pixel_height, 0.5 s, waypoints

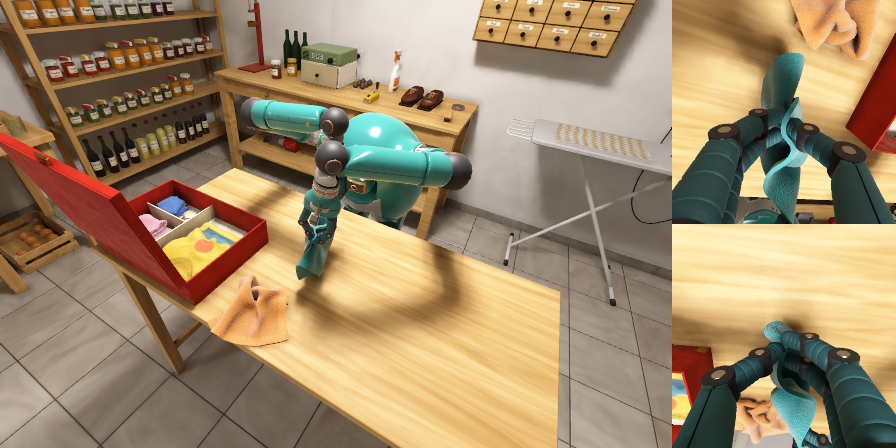R 12 535 774, 0 100 0, 93 0 -37, 0, tips 0 -8 145, 12 5 147, -12 4 146. L -26 543 615, -14 99 5, -95 -15 28, 0, tips 0 9 146, 12 -5 147, -12 -7 148. Base. Camera 714, 3 63 78, 100 -5 0

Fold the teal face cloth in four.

R327193195501478499500t500520490i500484492m500484492 L318231189499482495500t500478488i500516492m500518491
